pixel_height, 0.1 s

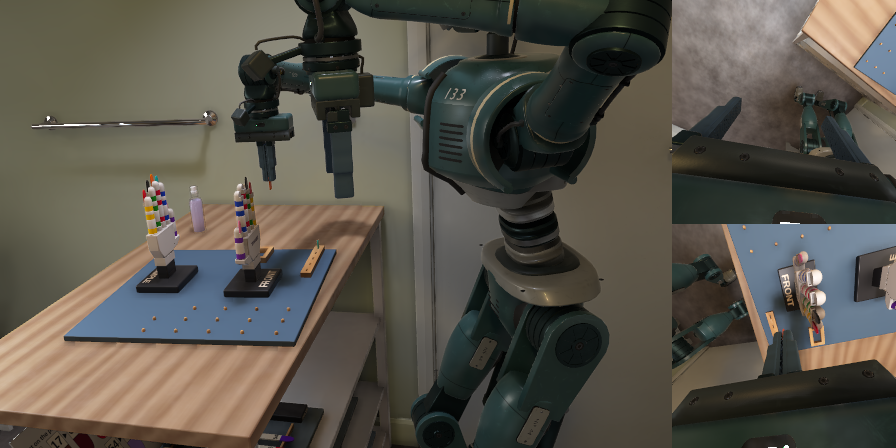R -158 303 1250, 0 100 0, -99 0 17, 1. L -9 180 721, 0 100 0, -9 0 100, 110. Base. Camera 552, -2 32 95, 100 7 0

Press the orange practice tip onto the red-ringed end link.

R252163278500500500499 B500500500
